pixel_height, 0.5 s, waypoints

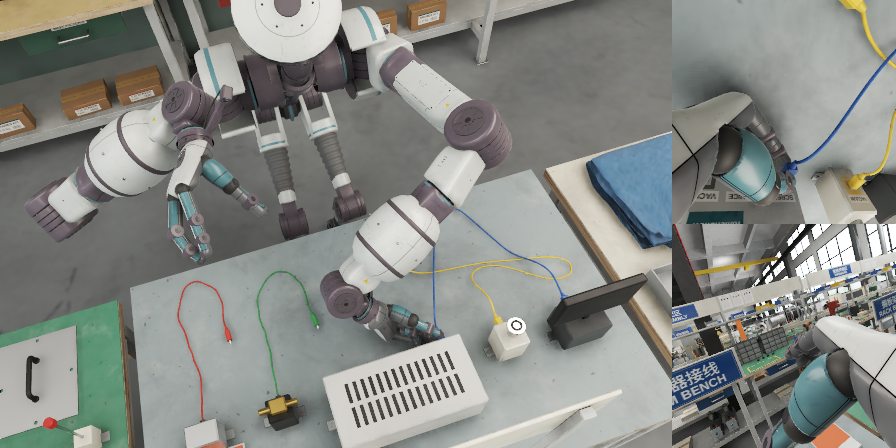R -232 731 473, 60 50 -63, -51 -37 -78, 119, tips 21 -14 152, 30 130 154, 6 130 155. L 136 1171 442, 95 11 -31, 11 -99 -2, 0, tips 21 -44 153, 24 -72 154, 9 -56 78. Camera 1214, -6 84 54, 100 8 0

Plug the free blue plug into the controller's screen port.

R230227483 L431335042t504482494i503518494m500500500
